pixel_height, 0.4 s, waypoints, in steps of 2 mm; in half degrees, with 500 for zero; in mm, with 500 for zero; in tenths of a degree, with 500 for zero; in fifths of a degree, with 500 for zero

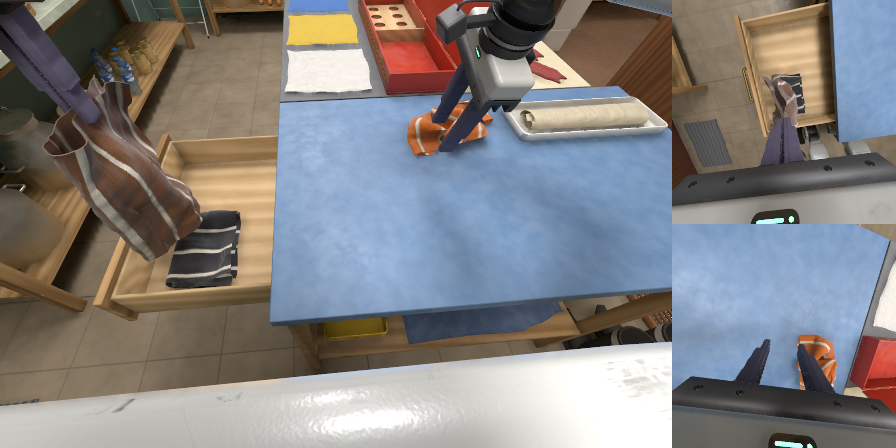R 191 313 410, -6 97 25, -8 -25 96, 51. L -322 210 315, 0 100 0, 100 0 6, 3. Base. Head -5 56. Camera 1250, 0 83 56, 100 0 0

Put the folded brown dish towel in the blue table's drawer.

R443130468 L082114517500497500497 B500500500
